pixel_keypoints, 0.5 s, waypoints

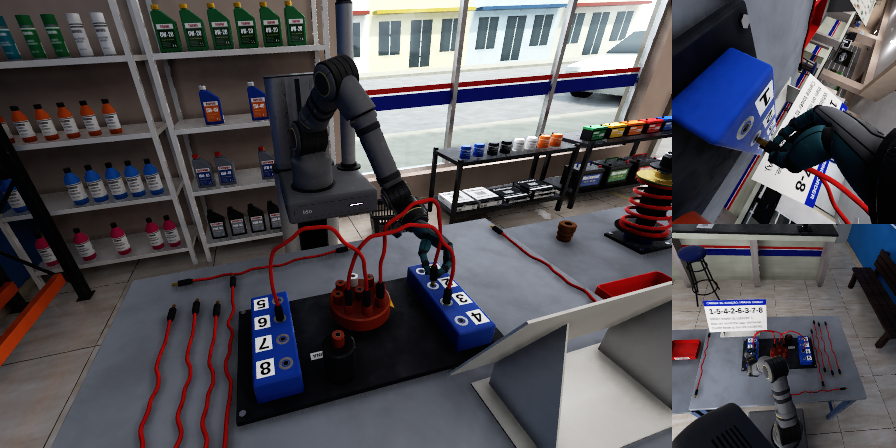R 213 102 694, -22 83 -52, 97 12 -22, 9, tips 12 27 104, 18 49 105, 2 49 105. Base. Camera 531, -5 -87 -48

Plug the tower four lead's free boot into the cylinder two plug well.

R600503503592570502602572505t502521492i499489495m502488494
